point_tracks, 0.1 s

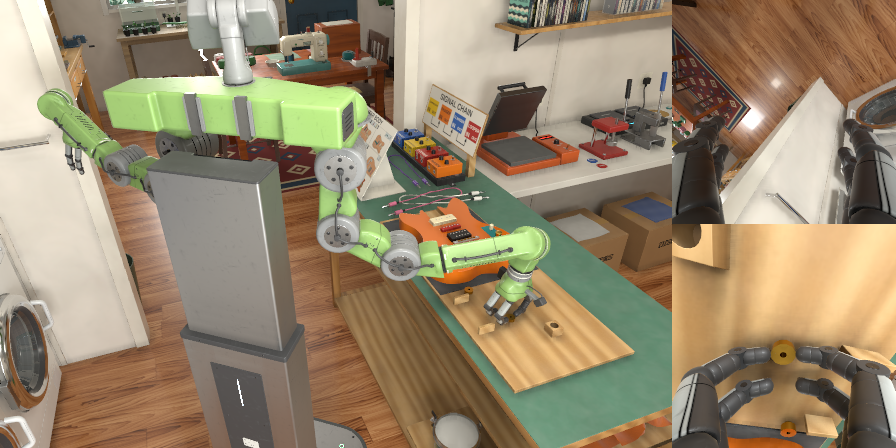R 451 244 1371, -3 78 62, -83 32 -45, 24, tips 19 -20 131, 18 20 131, -18 19 130, -18 -19 130. L -825 -241 1726, -2 43 90, -45 80 -39, 126, tips 18 74 147, 18 -74 147, -18 -74 147, -18 74 147. Base. Camera 966, -5 -85 -52
0: (514.7, 282.0, 1.297)
1: (509.0, 310.7, 1.381)
2: (497.9, 317.2, 1.361)
3: (0.019, -0.020, 0.131)
4: (0.018, 0.020, 0.131)
5: (-0.018, 0.019, 0.130)
6: (-0.018, -0.019, 0.130)
10: (74.4, 130.2, 1.618)
11: (76.1, 167.9, 1.697)
12: (103.8, 135.6, 1.755)
13: (0.018, 0.074, 0.147)
14: (0.018, -0.074, 0.147)
15: (-0.018, -0.074, 0.147)
16: (-0.018, 0.074, 0.147)
base: (0.000, 0.000, 0.000)

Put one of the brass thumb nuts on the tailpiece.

0: (514.7, 282.0, 1.296)
1: (508.4, 311.1, 1.379)
2: (498.6, 316.8, 1.362)
3: (0.019, -0.018, 0.131)
4: (0.018, 0.016, 0.131)
5: (-0.018, 0.014, 0.130)
6: (-0.018, -0.014, 0.130)
